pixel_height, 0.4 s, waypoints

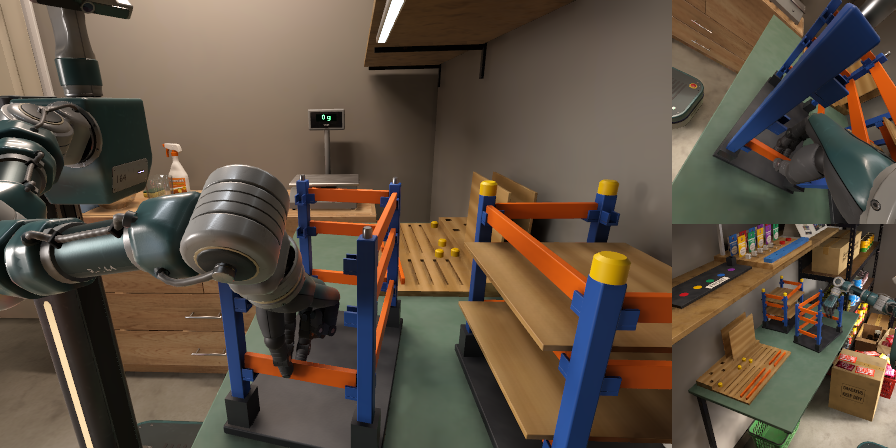R -59 287 363, 0 100 -5, 30 4 95, 3, tips 16 37 124, 25 54 126, 7 55 125, -10 43 56, -22 42 51. Base. Camera 400, -1 31 95, 100 2 0

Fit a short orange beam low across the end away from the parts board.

R289365107510500498497t504520492i497489495m498492496r500499500l501499501 B500500500
